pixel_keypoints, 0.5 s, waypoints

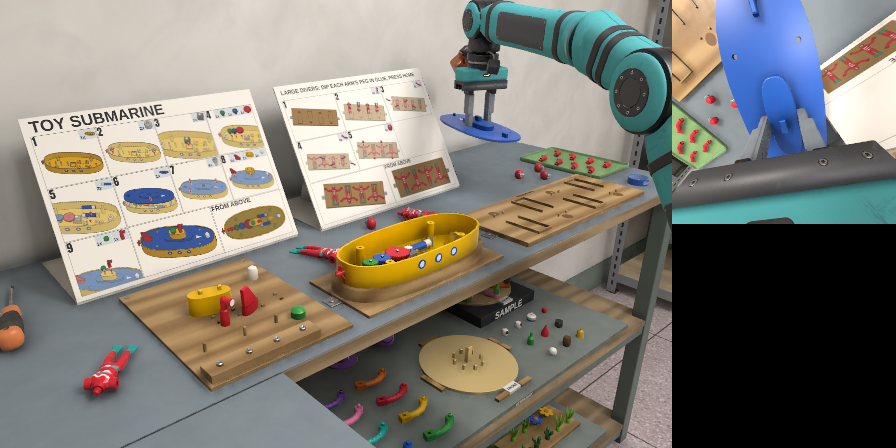R 332 -243 1420, 1 93 37, -96 11 -26, 37. Base. Camera 460, -1 -93 -38

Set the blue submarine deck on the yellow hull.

R647273405648359399638358415 B500500500
